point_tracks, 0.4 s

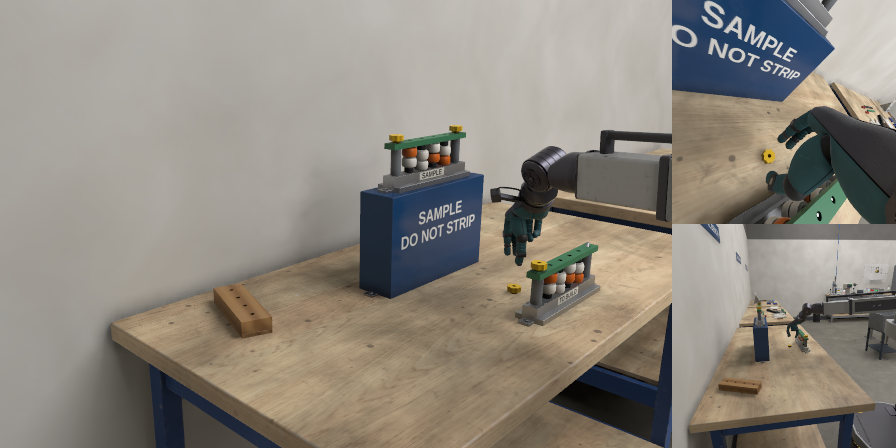R 372 62 1355, 1 96 27, 2 -27 96, 44, tips 15 18 122, 24 77 123, 6 77 123, -9 31 78, -18 32 70. Base. Camera 526, 0 -96 -27
0: (518.4, 196.6, 1.322)
1: (518.1, 257.9, 1.324)
2: (510.5, 248.2, 1.385)
3: (0.015, 0.018, 0.122)
4: (0.024, 0.077, 0.123)
5: (0.006, 0.077, 0.123)
6: (-0.009, 0.031, 0.078)
7: (-0.018, 0.032, 0.070)
base: (0.000, 0.000, 0.000)

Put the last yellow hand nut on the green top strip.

0: (517.5, 201.7, 1.342)
1: (521.1, 261.9, 1.346)
2: (505.1, 252.4, 1.405)
6: (-0.009, 0.031, 0.077)
7: (-0.018, 0.033, 0.071)
